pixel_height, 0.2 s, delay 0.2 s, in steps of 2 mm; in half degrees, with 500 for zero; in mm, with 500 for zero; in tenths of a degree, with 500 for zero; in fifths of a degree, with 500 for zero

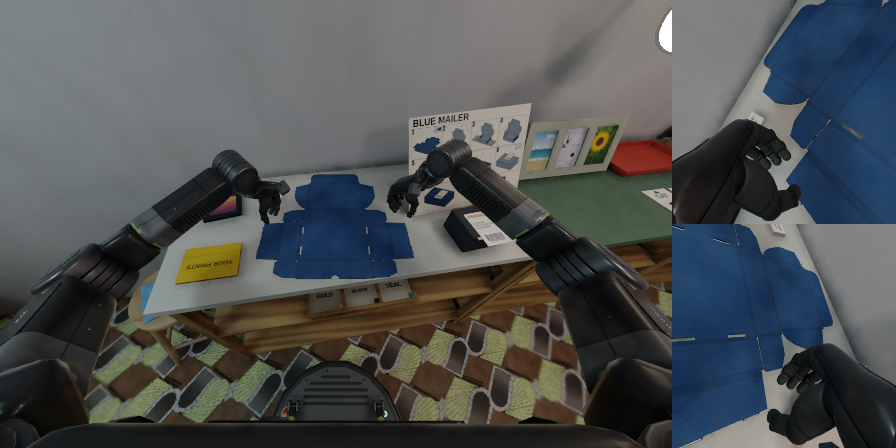R 204 501 467, 20 97 -10, -68 21 70, 33, tips 15 24 124, 21 71 125, 4 74 125, -12 75 122, -27 77 109. L -202 513 456, -12 98 -19, -23 -21 -95, 33, tips 15 -25 123, 21 -72 125, 4 -74 125, -12 -75 122, -28 -77 109. Base. Head 0 48. Camera 1384, 0 77 64, 100 0 0

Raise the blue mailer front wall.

R399215428500500500507t499495501i500503500m500500500r500500500l500500500 L271218427500500500507t499506501i500497500m500500500r500500500l500500500 E500500
